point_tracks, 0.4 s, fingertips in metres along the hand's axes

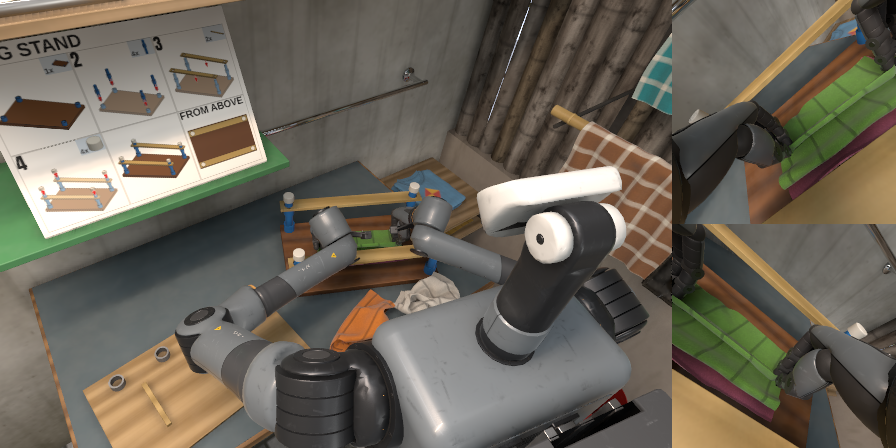R 168 41 1211, -7 70 71, -22 -71 67, 0, tips 15 39 122, 24 49 125, 6 49 124, -13 48 121. L -22 62 1175, -7 70 71, 11 72 -69, 0, tips 17 -47 122, 25 -59 124, 6 -55 125, -13 -51 121. Base. Camera 1730, 7 -70 -71
0: (404.5, 206.2, 1.125)
1: (397.7, 240.7, 1.204)
2: (395.4, 235.4, 1.218)
3 thumb: (0.015, 0.039, 0.122)
4 index: (0.024, 0.049, 0.125)
5 middle: (0.006, 0.049, 0.124)
6 ring: (-0.013, 0.048, 0.121)
10: (329.3, 214.1, 1.090)
11: (327.0, 249.1, 1.169)
12: (326.3, 243.4, 1.182)
13 thumb: (0.017, -0.047, 0.122)
14 index: (0.025, -0.059, 0.124)
15 middle: (0.006, -0.055, 0.125)
16 ring: (-0.013, -0.051, 0.121)
base: (0.000, 0.000, 0.000)

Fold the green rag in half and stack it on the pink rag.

0: (404.2, 204.9, 1.129)
1: (397.1, 238.3, 1.211)
2: (394.9, 232.9, 1.224)
3 thumb: (0.021, 0.065, 0.110)
4 index: (0.023, 0.031, 0.116)
5 middle: (0.006, 0.042, 0.120)
10: (328.8, 212.4, 1.094)
11: (326.5, 246.5, 1.175)
12: (325.8, 240.6, 1.189)
13 thumb: (0.021, -0.072, 0.109)
14 index: (0.023, -0.045, 0.119)
15 middle: (0.006, -0.044, 0.121)
